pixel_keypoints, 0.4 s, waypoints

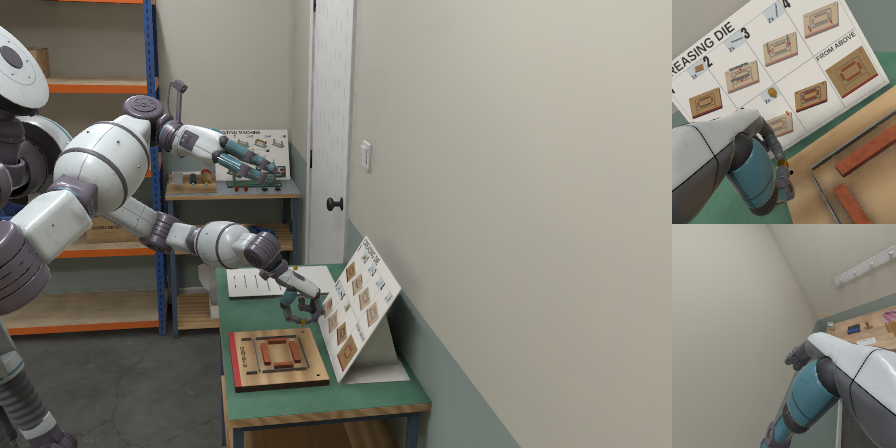R -158 -120 1350, 83 34 45, 37 27 -89, 119, tips 21 -14 152, 30 130 154, 6 130 155. L -96 291 1956, -2 96 29, -99 2 -14, 2, tips 25 -42 133, 27 -73 135, 9 -56 79. Base. Camera 1729, 3 -95 -30

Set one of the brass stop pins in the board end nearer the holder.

R368376500413402500431421500t500500500 L467590500464647501469647500t501494498i501506497m500500500 B500500500
